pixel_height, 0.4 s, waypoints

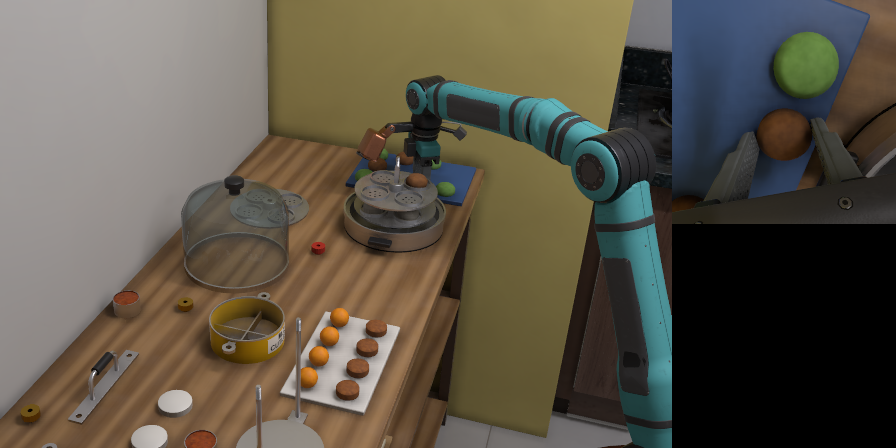R 233 988 1905, 0 100 0, 21 0 -98, 50. Camera 1019, 1 50 86, 100 -3 0

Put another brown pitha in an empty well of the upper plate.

R420181031500500500495
